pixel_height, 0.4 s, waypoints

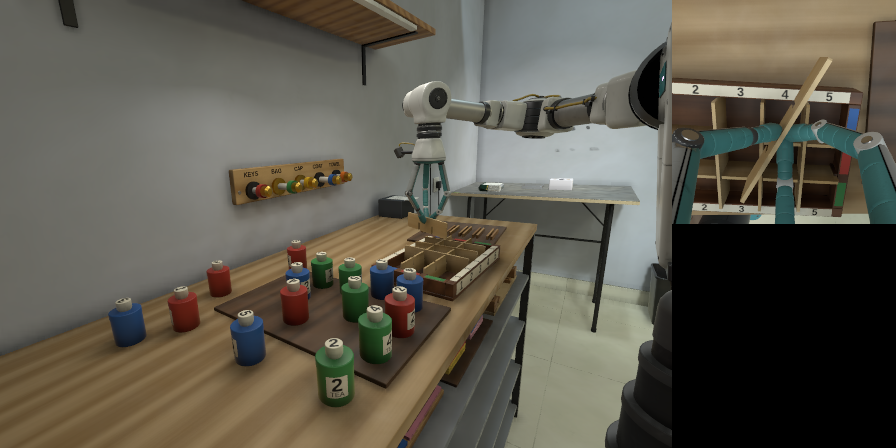R 226 197 839, -1 100 1, 93 1 37, 0, tips 0 -8 198, 4 3 199, -3 3 199. Base. Camera 303, -1 23 97, 100 5 0

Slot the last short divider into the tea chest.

R424232102499448500528t500520492i475485486m525485486
